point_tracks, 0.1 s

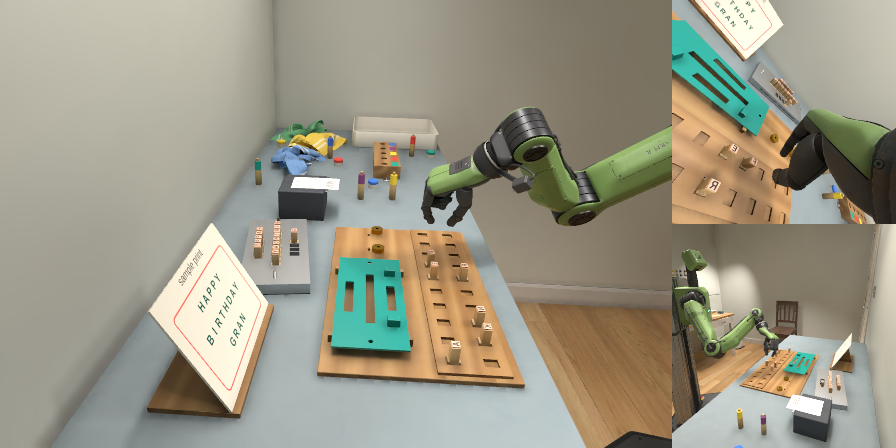R 199 -9 899, 0 71 71, -98 -15 15, 10, tips 15 29 124, 15 65 126, 6 43 74, -10 40 66. Base. Camera 482, 3 -91 -42
0: (451.3, 168.3, 0.814)
1: (448.5, 219.4, 0.897)
2: (432.2, 217.1, 0.902)
3: (0.015, 0.029, 0.124)
4: (0.015, 0.065, 0.126)
5: (0.006, 0.043, 0.074)
6: (-0.010, 0.040, 0.066)
base: (0.000, 0.000, 0.000)

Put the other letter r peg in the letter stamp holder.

0: (451.0, 168.5, 0.815)
1: (448.3, 219.5, 0.898)
2: (432.0, 217.1, 0.902)
base: (-0.040, -0.002, 0.091)
